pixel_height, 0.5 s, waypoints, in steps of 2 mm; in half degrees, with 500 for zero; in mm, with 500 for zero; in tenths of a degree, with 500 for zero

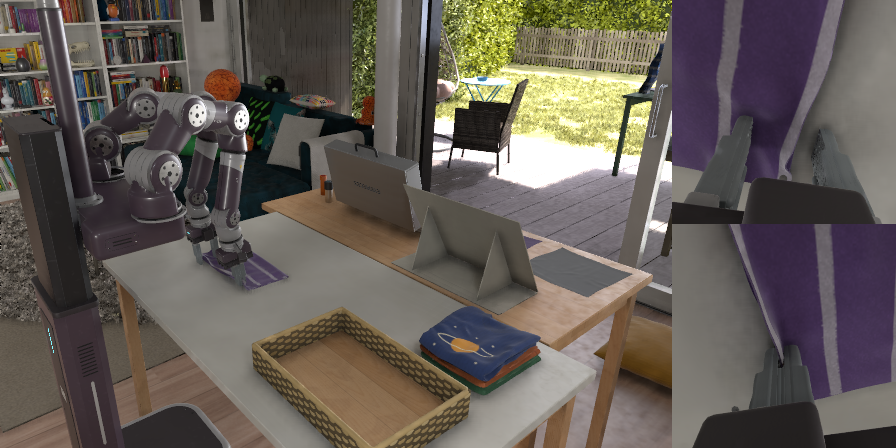R -291 783 1471, 9 98 15, 77 -17 61, 3. L -427 787 1638, 6 100 6, -77 9 -63, 49. Base. Camera 1602, 0 38 93, 100 0 0

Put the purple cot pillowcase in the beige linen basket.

R239279409500500500497 L209256407504500496478 B500500500
